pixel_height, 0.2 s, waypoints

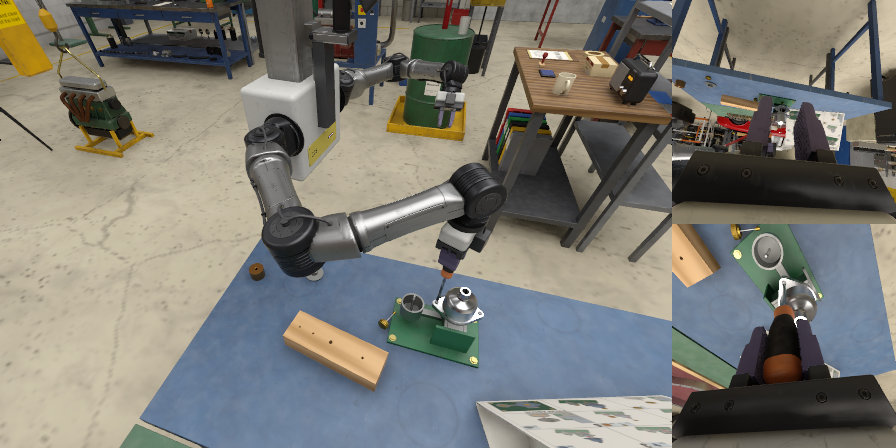R 232 506 428, 0 100 0, 65 0 76, 29. L 387 530 1084, -15 82 -56, 97 1 -25, 26. Base. Camera 787, -2 69 73, 100 2 0

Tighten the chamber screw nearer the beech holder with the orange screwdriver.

R451257278500500500471 L444122257500500500500
